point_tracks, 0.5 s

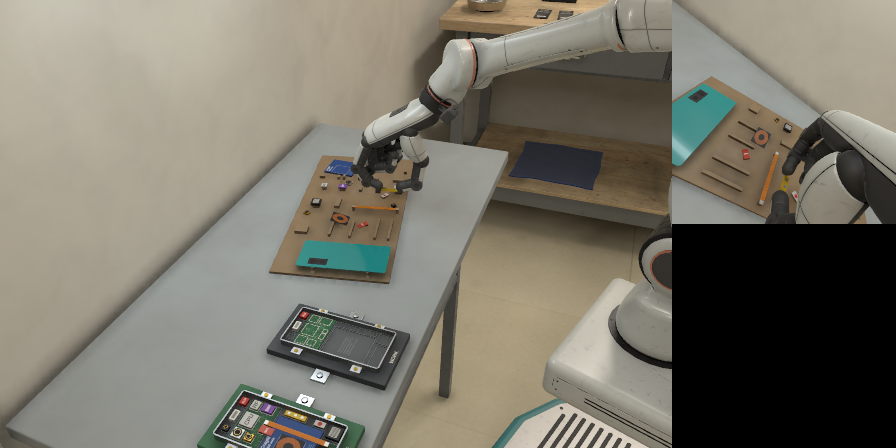R 106 -66 1234, 3 86 51, -96 -12 25, 12, tips 25 42 155, 25 89 157, 9 62 97, -14 58 87, -31 57 78. Base. Camera 706, -5 -82 -57
0: (389.0, 134.0, 1.173)
1: (396.0, 190.8, 1.229)
2: (380.2, 189.1, 1.238)
3: (0.025, 0.042, 0.155)
4: (0.025, 0.089, 0.157)
5: (0.009, 0.062, 0.097)
6: (-0.014, 0.058, 0.087)
7: (-0.031, 0.057, 0.078)
base: (0.000, 0.000, 0.000)

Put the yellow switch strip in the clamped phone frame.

0: (377.2, 163.6, 1.067)
1: (380.9, 223.8, 1.126)
2: (370.4, 222.1, 1.132)
3: (0.025, 0.045, 0.154)
4: (0.026, 0.086, 0.156)
5: (0.009, 0.062, 0.098)
7: (-0.030, 0.057, 0.078)
